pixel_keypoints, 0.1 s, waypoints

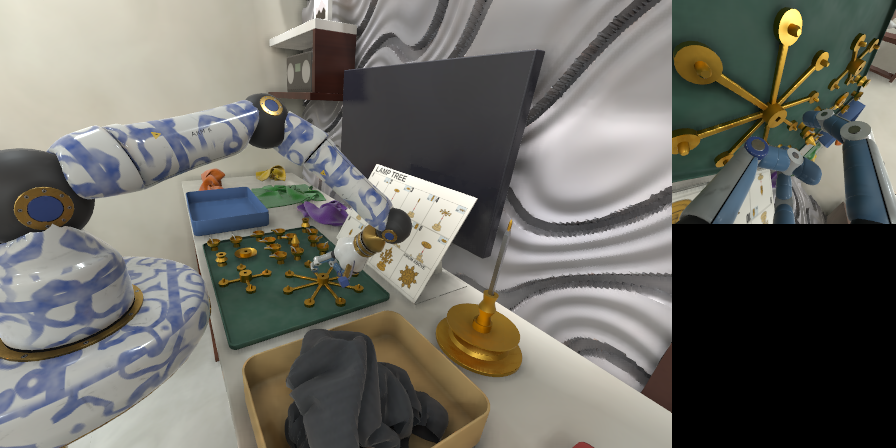R -23 121 797, -57 46 68, -52 -84 14, 48, tips 0 28 103, 29 17 147, -29 17 146. Base. Camera 1255, 4 -92 -39

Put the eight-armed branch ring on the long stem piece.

R517547511496587511484559510t500500500i500500500m500500500 B500500501
